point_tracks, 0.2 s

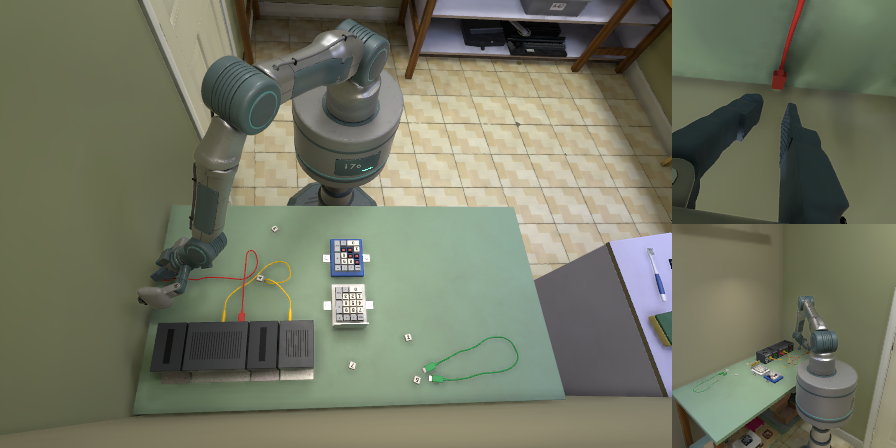R -491 141 985, -74 37 57, -4 81 -58, 26. Base. Camera 1039, 6 -43 -90
0: (178.7, 260.8, 0.917)
1: (160.2, 266.8, 0.998)
2: (154.6, 281.8, 0.971)
base: (0.000, 0.000, 0.000)

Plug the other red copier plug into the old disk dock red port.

0: (180.8, 262.9, 0.934)
1: (161.5, 268.1, 1.013)
2: (156.4, 283.0, 0.987)
